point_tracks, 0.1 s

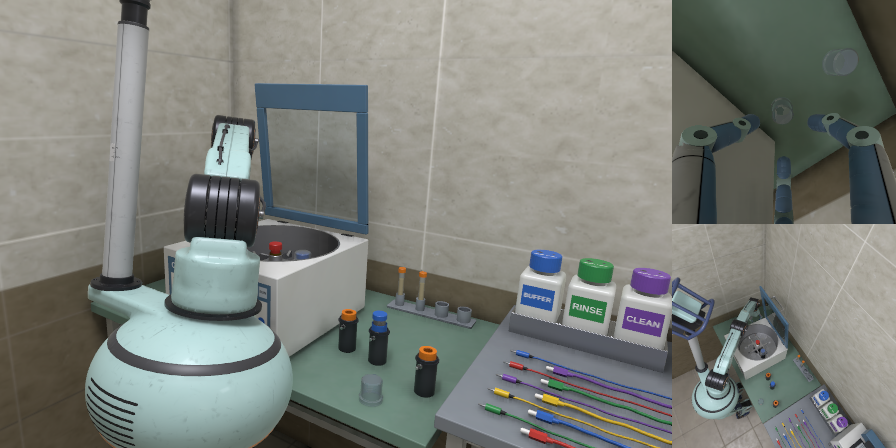R -332 53 1562, -5 96 29, 23 -27 93, 62, tips 0 -39 146, 33 20 146, -34 19 146. Base. Camera 1296, 4 -97 -24
0: (232.7, 203.7, 1.527)
1: (227.6, 243.2, 1.524)
2: (238.3, 235.6, 1.600)
3: (0.000, -0.039, 0.146)
4: (0.033, 0.020, 0.146)
5: (-0.034, 0.019, 0.146)
base: (0.000, 0.000, 0.000)

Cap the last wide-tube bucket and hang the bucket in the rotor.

0: (237.1, 217.8, 1.542)
1: (232.1, 256.9, 1.539)
2: (242.4, 248.5, 1.616)
3: (0.000, -0.040, 0.146)
4: (0.034, 0.020, 0.146)
